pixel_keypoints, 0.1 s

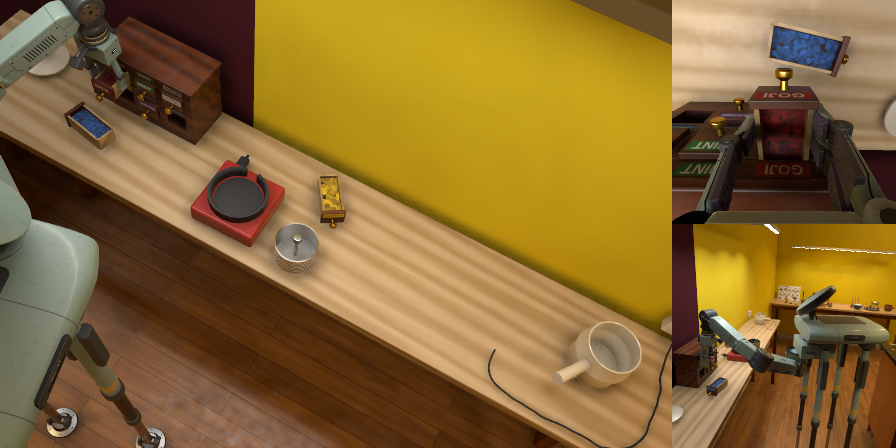R -545 -352 1554, -8 44 89, -88 -45 14, 53. Base. Camera 1377, 12 -50 -86

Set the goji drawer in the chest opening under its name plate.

R263230500290293499260269501 B500500500
